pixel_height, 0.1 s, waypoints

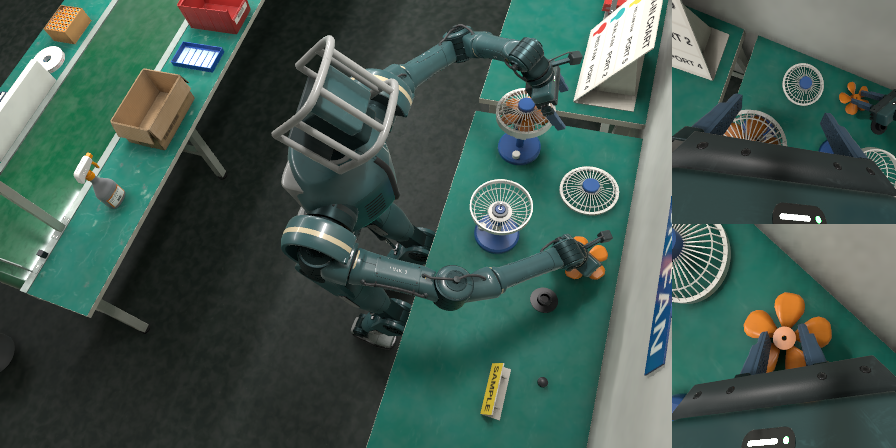R 388 1432 564, 42 86 30, 58 0 -82, 39. L 346 1188 878, 49 86 -12, -23 0 -97, 110. Base. Camera 1463, -18 88 44, 98 20 0

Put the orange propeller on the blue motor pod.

R584255030500500500500 L560105275500500500500 B501500500
